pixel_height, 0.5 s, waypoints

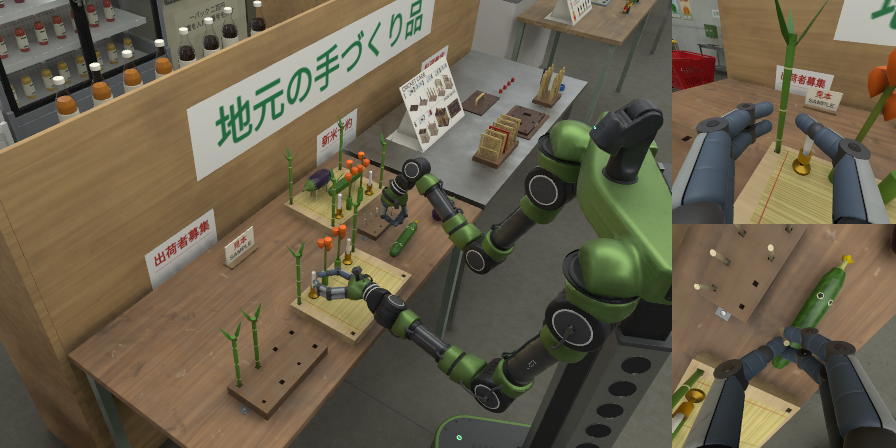R 238 1273 1557, 9 99 10, 99 -10 12, 0, tips 0 -6 145, 12 8 146, -12 2 145. L -10 1220 1211, -96 6 27, 27 -2 96, 24, tips 0 21 146, 12 -20 146, -12 -20 147. Base. Camera 1372, 2 64 77, 100 -3 0

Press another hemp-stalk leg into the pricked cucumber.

R400227097499500499500t500506497i500493497m500497499 L320279152500500500501t500500500i500500500m500500500 B500500500
